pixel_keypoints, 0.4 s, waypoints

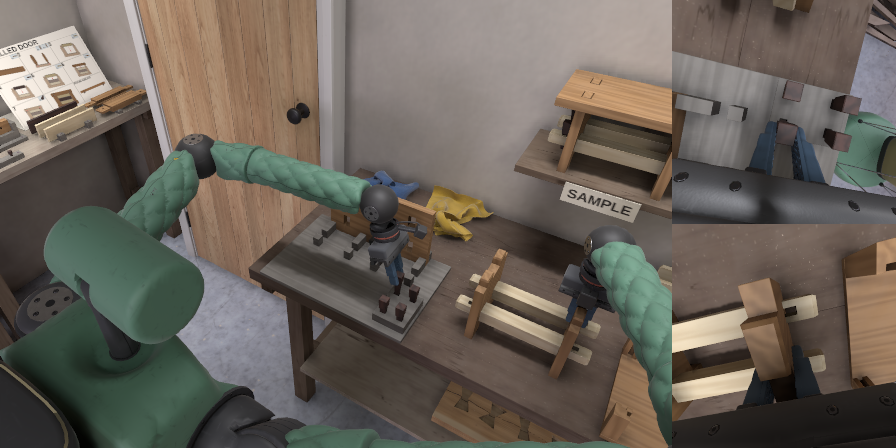R 527 206 1111, 0 77 64, 83 35 -43, 20. L 149 129 1252, 25 84 49, -54 54 -65, 19. Base. Camera 989, 0 -77 -64

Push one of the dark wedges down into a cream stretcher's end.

R756583500733637497743643505 L567487470576554475579547466 B500500500
